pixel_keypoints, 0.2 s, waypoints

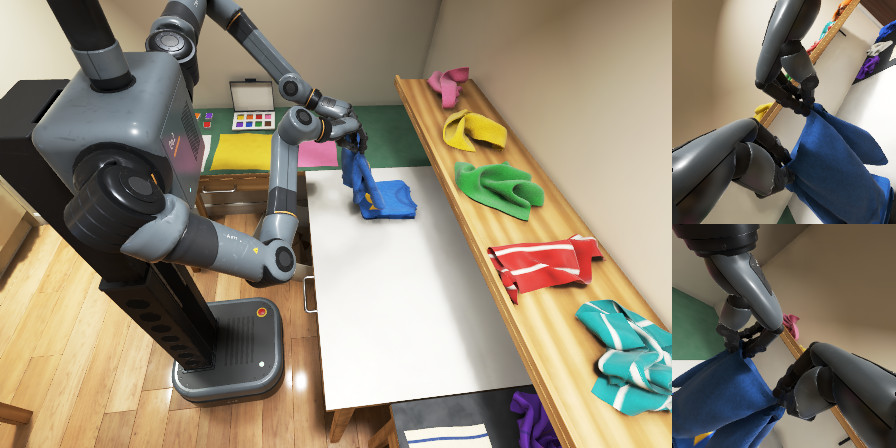R 57 -224 950, 45 51 73, 71 -70 5, 0, tips 13 44 122, 24 49 124, 6 54 126, -13 47 121. L 40 -285 1032, 45 52 73, -85 -2 53, 1, tips 18 -40 123, 24 -58 126, 6 -57 126, -13 -48 121. Base. Camera 1721, 5 -64 -77

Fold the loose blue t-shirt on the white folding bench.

R501339501517388501522381501t509532482i498478488m500485492r499501500 L495321501511366498513365503t505465480i498524488m500515492r500499500 B500500500
